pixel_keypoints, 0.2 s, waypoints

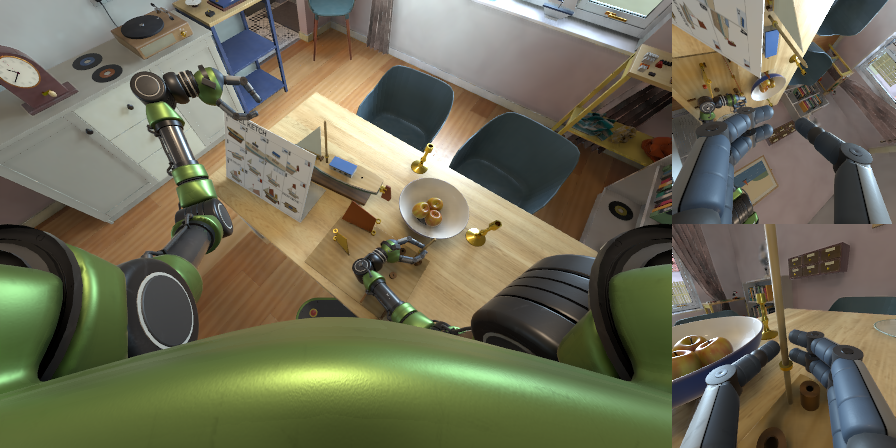R 322 98 849, 100 -5 2, 5 92 -40, 9, tips 0 -13 146, 12 14 147, -12 13 147. L -241 -347 659, 84 18 51, 32 -93 -19, 24, tips 0 21 145, 12 -20 146, -12 -19 146. Base. Head 0 66. Camera 1689, 0 -41 -91

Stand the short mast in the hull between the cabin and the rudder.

R552539500583533497584540503t500506500i500495500m500494500 L372292500420314501416332499t500500500i500500500m500500500 B500500500
